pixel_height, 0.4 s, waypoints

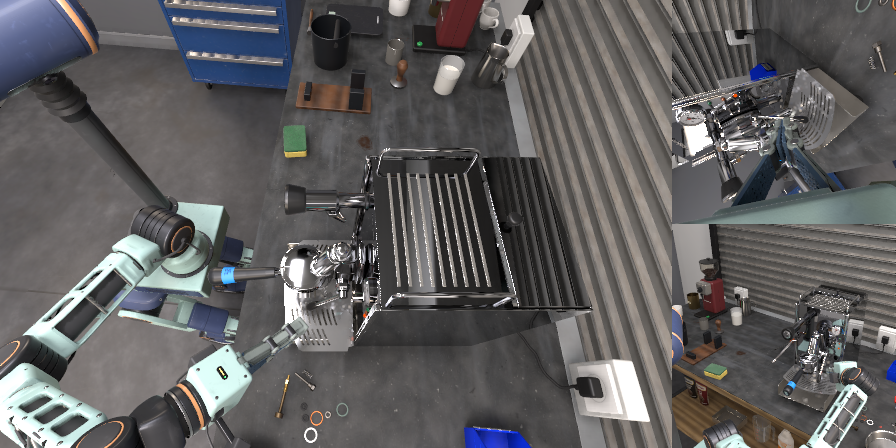R -52 582 89, 64 50 58, -37 86 -34, 0. Camera 779, 3 89 45, 100 -3 0

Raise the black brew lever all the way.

R304327160500500500500
